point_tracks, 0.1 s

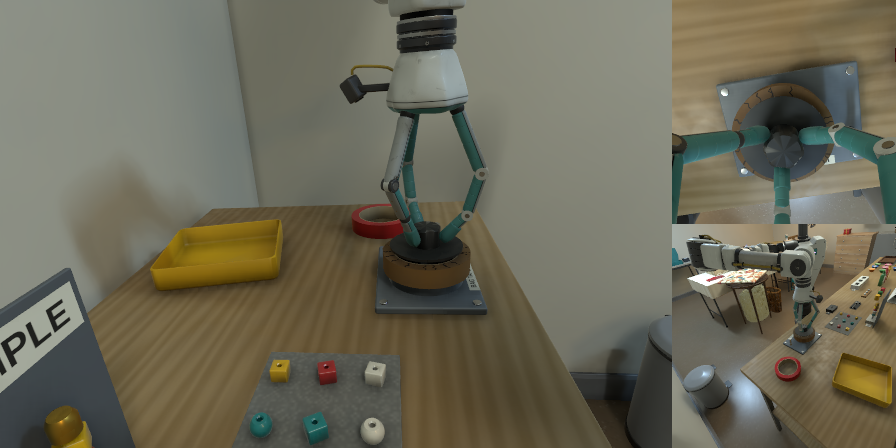R 109 9 488, 8 92 37, 73 -31 61, 30, tips 0 -21 199, 17 12 199, -20 9 199. Base. Camera 270, -8 -93 -37
0: (424.8, 130.7, 0.443)
1: (412.0, 237.0, 0.472)
2: (436.3, 223.8, 0.503)
3: (0.000, -0.021, 0.199)
4: (0.017, 0.012, 0.199)
5: (-0.020, 0.009, 0.199)
base: (0.000, 0.000, 0.000)

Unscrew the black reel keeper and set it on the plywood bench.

0: (425.7, 130.0, 0.442)
1: (425.9, 235.7, 0.470)
2: (424.2, 224.2, 0.503)
3: (0.000, -0.012, 0.196)
4: (0.006, 0.002, 0.196)
5: (-0.006, 0.005, 0.195)
